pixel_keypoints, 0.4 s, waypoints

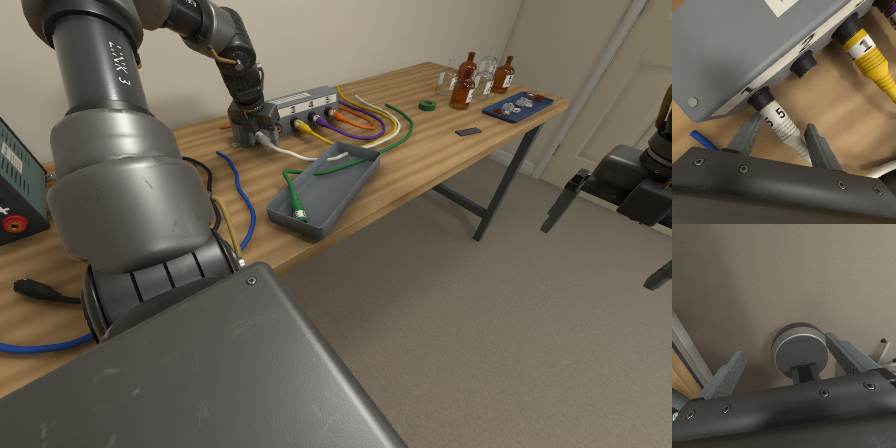R 344 32 362, 0 72 70, 62 55 -57, 110. L -201 -230 773, 2 44 90, 97 20 -12, 60. Camera 1226, 0 -72 -70

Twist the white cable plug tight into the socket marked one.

R838419501 L415323499439379500416373499
